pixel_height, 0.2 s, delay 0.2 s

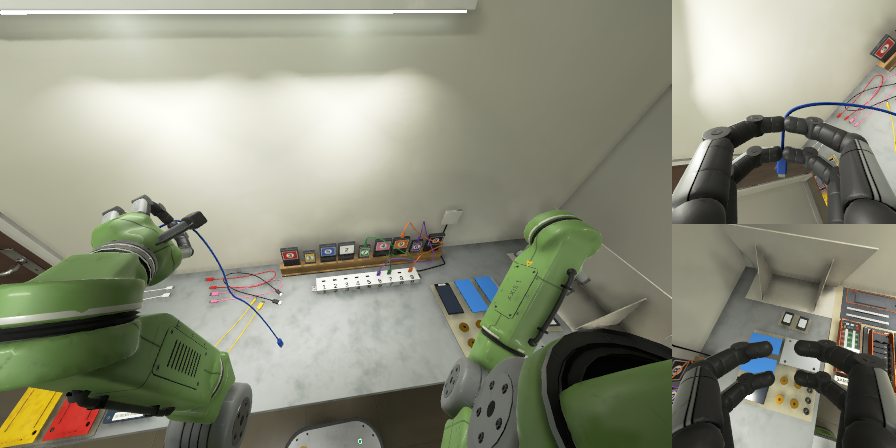R 534 478 327, 59 77 26, 41 -1 -91, 21, tips 18 -18 131, 18 18 131, -18 18 131, -18 -18 131. L -297 268 271, -41 41 81, 39 89 -25, 0, tips 19 6 131, 18 -6 131, -18 -9 131, -18 6 131. Base. Camera 803, 0 69 72, 100 0 0

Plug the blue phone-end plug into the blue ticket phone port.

R546269325500500500499t500500500i500500500m500500500r500500500 L160226535t500476478i500535464m500535465r500465464 B500500500
